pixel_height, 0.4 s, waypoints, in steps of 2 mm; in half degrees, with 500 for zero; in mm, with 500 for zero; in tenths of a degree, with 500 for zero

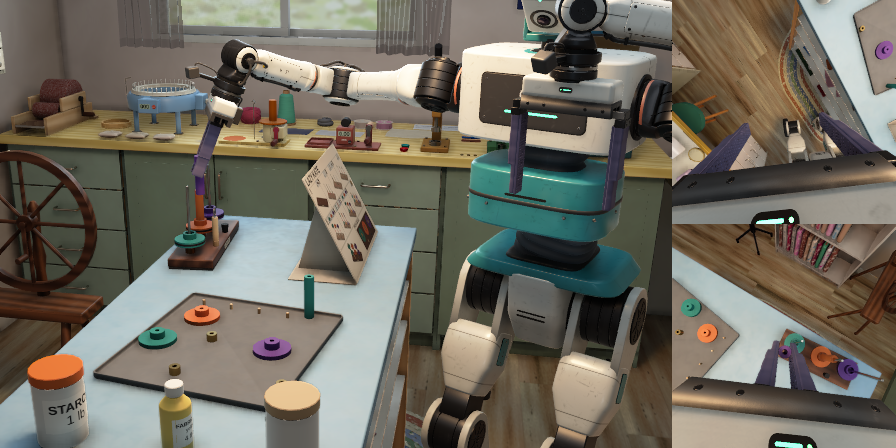R -295 436 1647, -36 93 -10, -23 1 97, 18. L 330 318 1093, 0 100 0, -81 0 59, 128. Base. Camera 1419, 0 32 95, 100 -1 0

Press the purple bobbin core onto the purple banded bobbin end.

R202141506501500500482 B500500500
